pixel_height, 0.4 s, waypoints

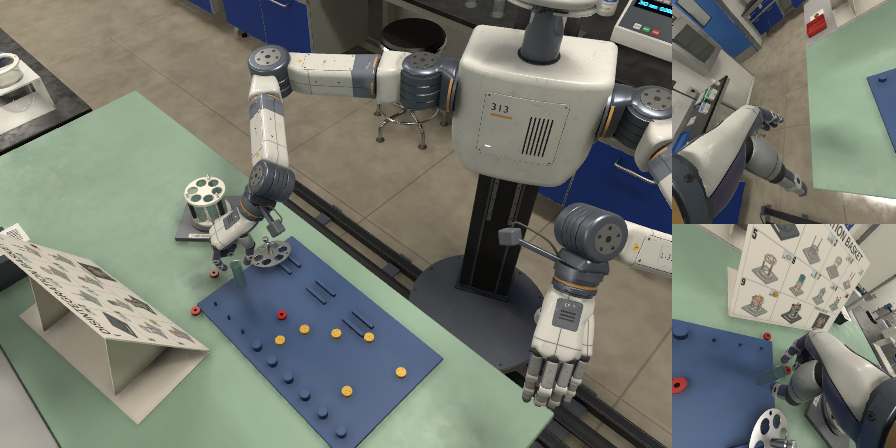R -269 918 733, -5 100 -1, -95 -5 -31, 21, tips 15 22 124, 15 71 125, 6 44 75, -10 40 66, -22 39 60. L 265 778 407, 0 100 0, 36 0 93, 96, tips 15 12 123, 21 -106 124, 4 -106 125, -13 -107 122, -28 -104 102. Base. Camera 1008, -4 74 67, 100 6 0

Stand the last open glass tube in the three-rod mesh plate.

R234262090500500500490t500505499i500496499m500500500r500500499l500500499 L536361230 B500500500
